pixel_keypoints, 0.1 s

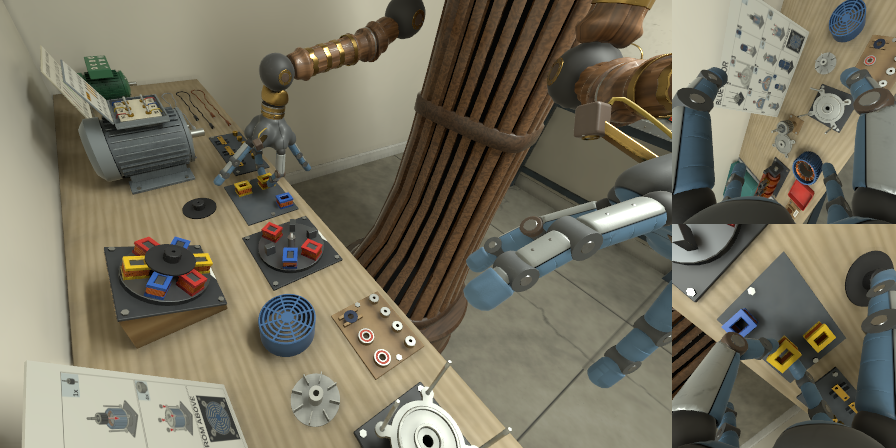R -198 -134 916, -21 78 58, -60 -58 56, 27, tips 0 -24 178, 139 0 164, 0 22 178, -139 0 164. L 186 96 268, -63 72 28, -20 -51 84, 195, tips 0 110 179, 110 0 179, 0 -110 179, -110 0 179. Base. Camera 590, 8 -74 -67

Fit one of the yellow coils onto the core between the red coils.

R445375443443441452437433444t500510495i492500506m500484492r508500506 L854518499646553500866883500 B500500500
